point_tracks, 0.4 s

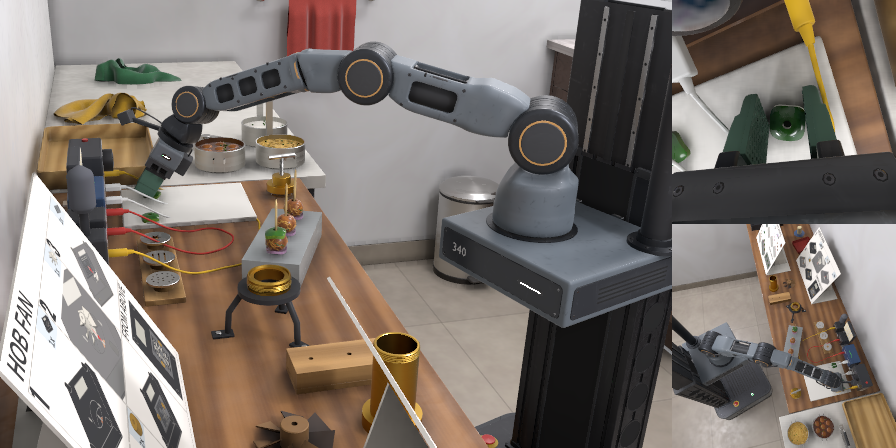R -364 -74 1568, -55 79 28, -7 -38 92, 32. Base. Camera 576, 3 -92 -38
0: (177.2, 134.0, 1.534)
1: (144.4, 189.3, 1.544)
2: (148.3, 180.2, 1.592)
base: (0.000, 0.000, 0.000)

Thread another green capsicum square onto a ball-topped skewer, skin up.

0: (179.3, 123.6, 1.521)
1: (146.2, 179.0, 1.533)
2: (149.7, 170.6, 1.577)
